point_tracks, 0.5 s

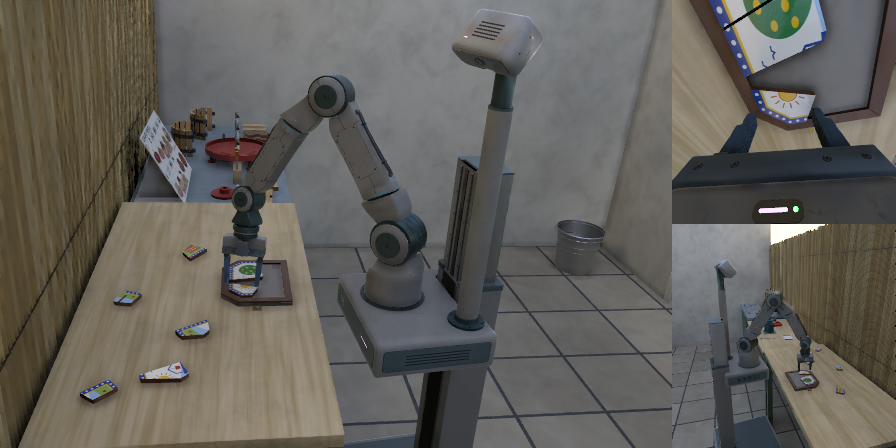R -253 150 1739, -11 97 20, 99 11 2, 71. Base. Camera 895, 6 -92 -40
0: (244.4, 235.5, 1.716)
1: (223.8, 277.1, 1.738)
2: (257.6, 280.7, 1.740)
base: (0.000, 0.000, 0.000)

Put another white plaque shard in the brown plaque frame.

0: (245.0, 243.5, 1.652)
1: (223.1, 272.8, 1.725)
2: (242.9, 292.0, 1.675)
base: (0.000, 0.000, 0.001)
